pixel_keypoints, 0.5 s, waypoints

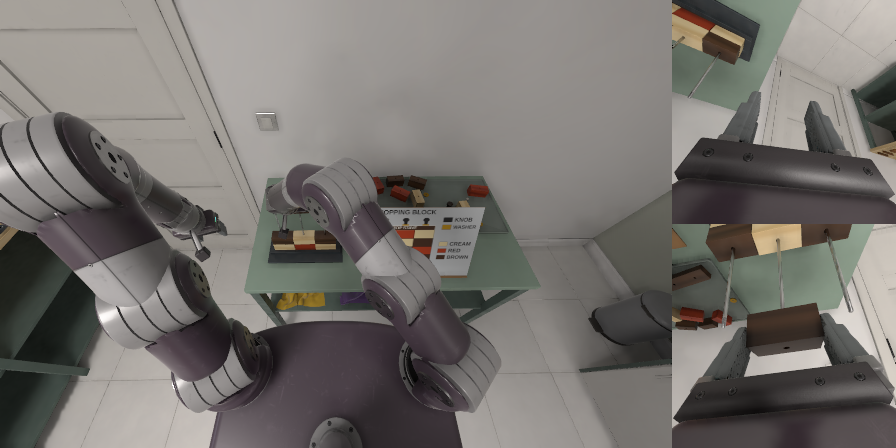R -132 -58 811, 3 1 100, -100 4 3, 85. L -358 27 697, -11 26 96, -96 24 -17, 56. Base. Head 0 54. Camera 941, 0 -58 -81

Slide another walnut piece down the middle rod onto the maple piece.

R459496614477499600452499596 L357496500 B500500500 E501500
